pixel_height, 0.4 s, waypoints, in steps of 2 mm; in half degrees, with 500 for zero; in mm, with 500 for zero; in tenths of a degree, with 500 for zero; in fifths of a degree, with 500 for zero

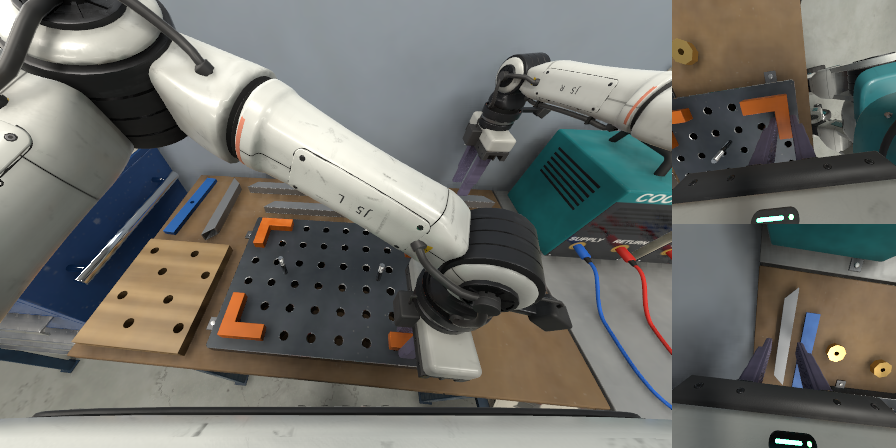R 339 396 472, 0 100 1, -9 1 -100, 45. L 116 407 90, 0 100 0, -9 0 -100, 24. Base. Head 0 50. Camera 1317, 0 77 64, 100 0 0

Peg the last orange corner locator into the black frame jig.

R460183461 L403342448501500499476 B500500500
